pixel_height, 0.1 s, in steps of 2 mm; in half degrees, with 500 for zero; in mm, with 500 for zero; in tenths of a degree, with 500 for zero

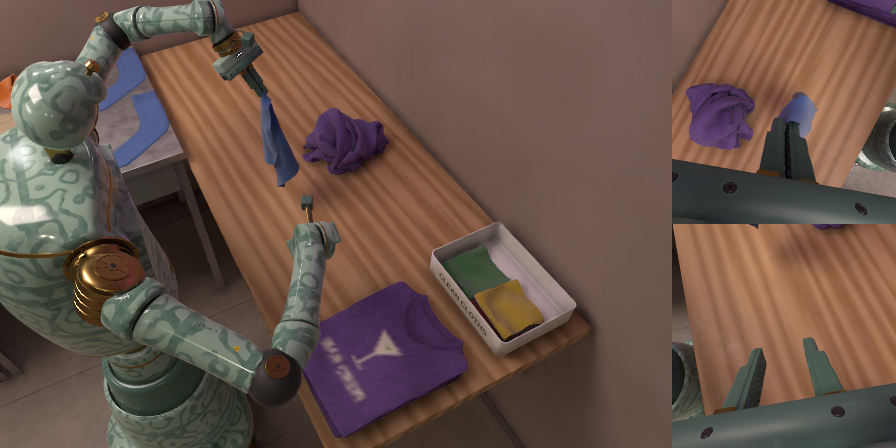R -85 997 789, -7 77 63, 93 -18 32, 40. L -212 809 1118, 48 86 -18, -69 24 -68, 2. Base. Camera 1984, -3 77 64, 100 3 0

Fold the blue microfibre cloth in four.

R314237494501499502500 L268098589501506497498 B500500500
